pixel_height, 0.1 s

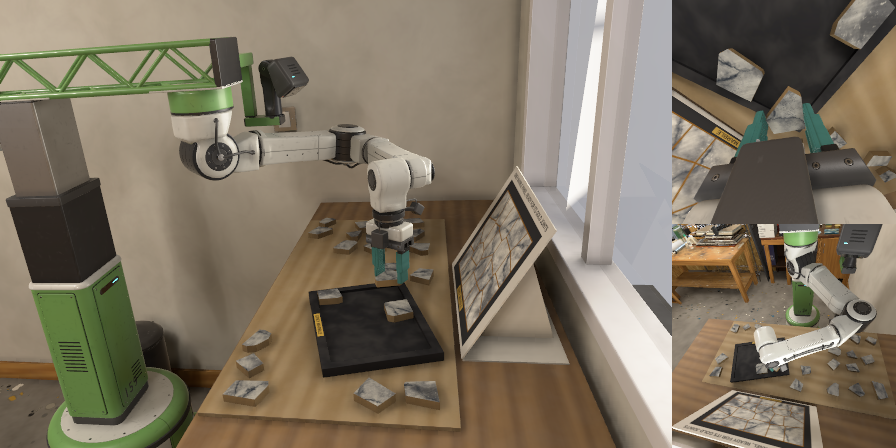R 86 523 1066, 0 100 0, -76 0 65, 52. Base. Camera 605, -3 35 94, 100 7 0

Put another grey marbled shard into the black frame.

R383280081500537500490 B500500500
